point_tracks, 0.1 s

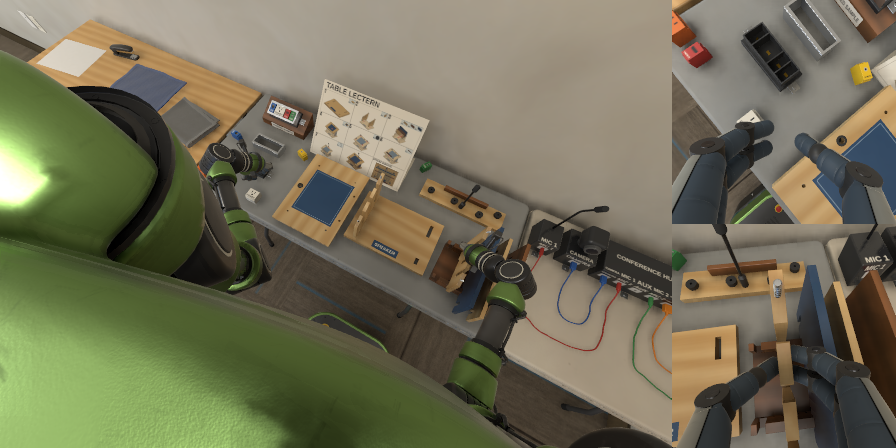R 442 84 907, 34 -6 94, 84 47 -28, 5, tips 0 -11 144, 12 12 146, -12 12 146. L -277 -182 1025, -6 6 100, 95 -29 7, 21, tips 0 20 145, 12 -18 147, -12 -18 147. Base. Camera 1765, 0 -41 -91
0: (479.8, 256.1, 0.795)
1: (471.0, 247.7, 0.910)
2: (478.7, 251.7, 0.904)
3: (0.000, -0.011, 0.144)
4: (0.012, 0.012, 0.146)
5: (-0.012, 0.012, 0.146)
10: (249.5, 162.9, 0.906)
11: (263.1, 170.4, 1.027)
12: (252.0, 173.6, 1.024)
13: (0.000, 0.020, 0.145)
14: (0.012, -0.018, 0.147)
15: (-0.012, -0.018, 0.147)
base: (0.000, 0.000, 0.000)

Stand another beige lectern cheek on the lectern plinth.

0: (482.5, 250.8, 0.768)
1: (473.9, 243.2, 0.883)
2: (480.3, 246.4, 0.878)
3: (0.000, 0.021, 0.123)
4: (0.012, -0.016, 0.131)
5: (-0.012, -0.017, 0.130)
10: (249.4, 163.0, 0.906)
11: (263.1, 170.4, 1.027)
12: (251.9, 173.6, 1.024)
14: (0.012, -0.019, 0.146)
15: (-0.012, -0.019, 0.146)
